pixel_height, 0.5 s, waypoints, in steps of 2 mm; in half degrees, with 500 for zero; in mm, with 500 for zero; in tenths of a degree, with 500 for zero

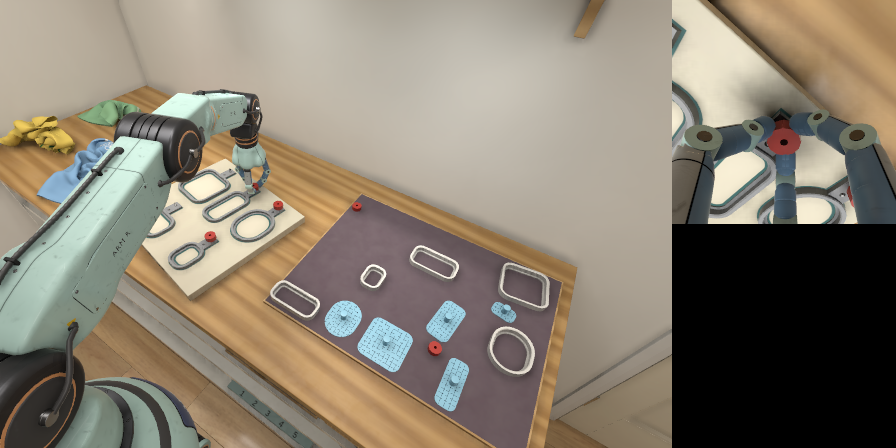R -221 682 802, -1 100 0, 86 1 -52, 20, tips 0 -17 145, 16 5 146, -16 11 146. Base. Camera 1551, 3 72 69, 100 -4 0

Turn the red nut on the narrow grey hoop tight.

R252184435500501500509t500494501i504503500m495503500 B500500500
